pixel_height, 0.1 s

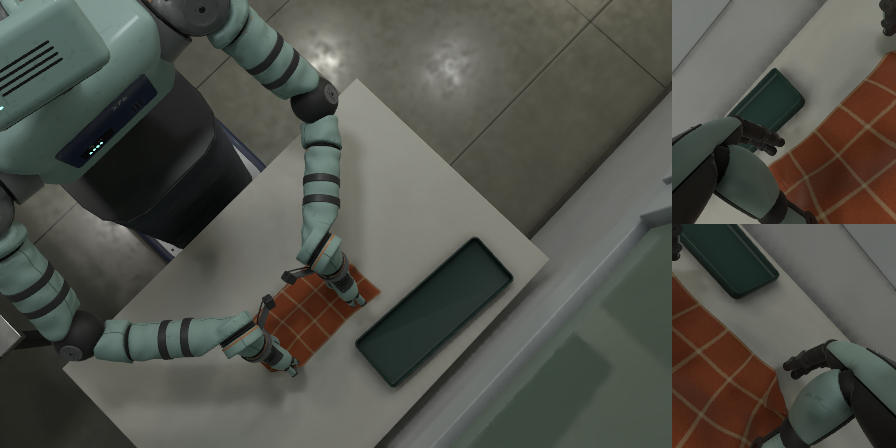R -117 1385 -78, -9 99 14, 68 17 -71, 81, tips 13 -9 103, 18 88 105, 3 89 105. L 9 1386 49, -12 99 8, -70 -14 70, 81, tips 12 9 104, 18 -88 105, 3 -88 105. Base. Camera 1451, 0 99 13, 100 0 0

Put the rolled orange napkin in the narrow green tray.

R273329058490481491500t500500500i500500500m500500500 L321280057493518491500t501500500i500500500m500500500
